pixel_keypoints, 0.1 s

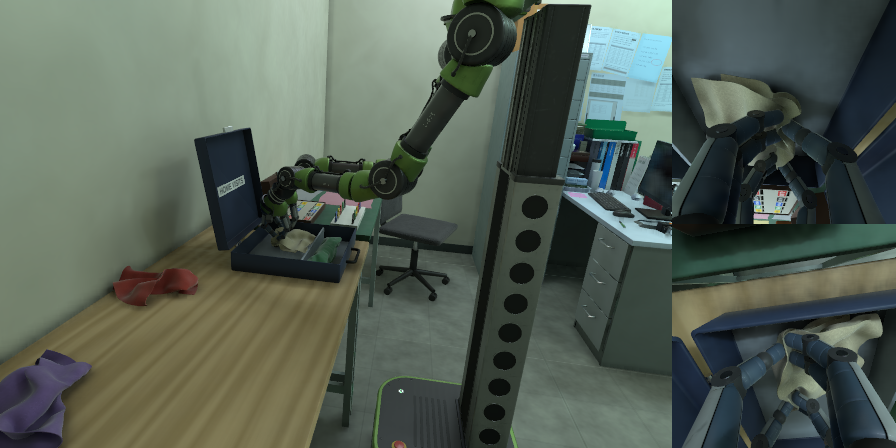R -185 12 1506, -5 96 26, 97 11 -20, 0, tips 0 -7 144, 12 9 146, -12 11 147. L -200 38 1423, 1 83 56, -98 -9 15, 0, tips 0 6 144, 12 -9 143, -12 -7 145. Base. Camera 1356, 5 -95 -31

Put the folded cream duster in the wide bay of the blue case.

R448456501444504501449505501t500529481i500477488m500474487 L436470501437515501442516501t500474483i500516492m500521489 B500500500
